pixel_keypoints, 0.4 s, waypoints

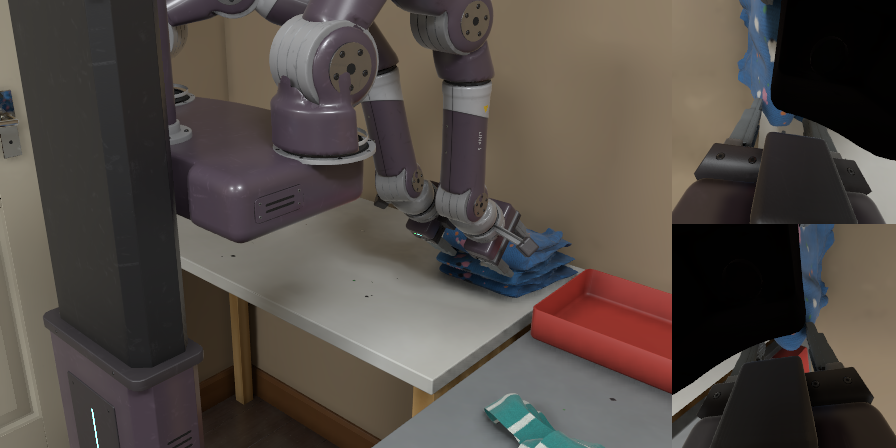R 307 50 1277, 52 39 76, 45 -88 14, 60. L 220 16 1353, 53 38 76, -45 88 -13, 60. Base. Camera 624, 0 -92 -38

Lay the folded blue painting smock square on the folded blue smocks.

R651502504665575503685511504 L591475504609544504629483504 B501500500
